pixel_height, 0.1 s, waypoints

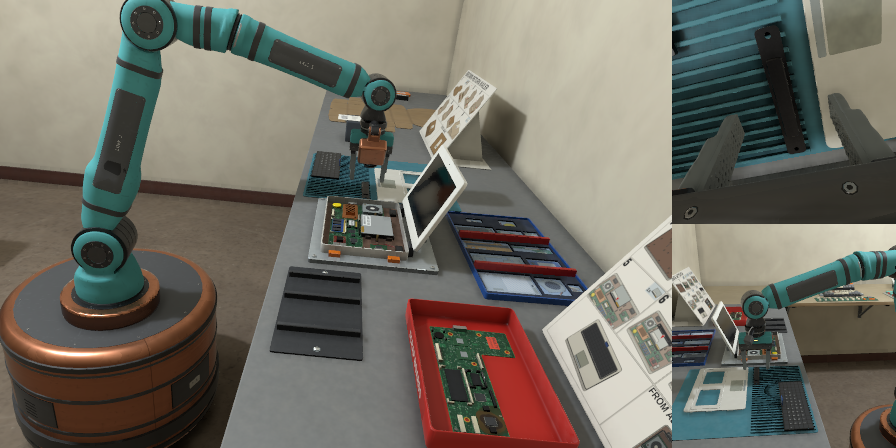R 126 442 1260, 0 100 0, 100 0 -4, 70. Camera 478, 4 43 90, 100 -9 0

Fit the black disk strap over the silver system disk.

R366177032499499500468
